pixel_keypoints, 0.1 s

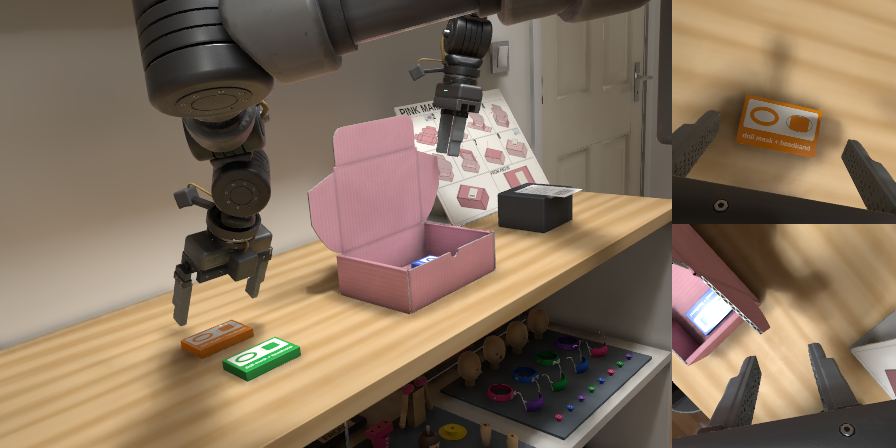R 215 -145 1222, -14 97 19, -24 -22 94, 44. L -167 109 904, -24 79 56, 72 -24 65, 110. Base. Camera 384, -9 -96 -25

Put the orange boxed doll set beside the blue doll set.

R621292500 L393539513417613511341659513 B500500500
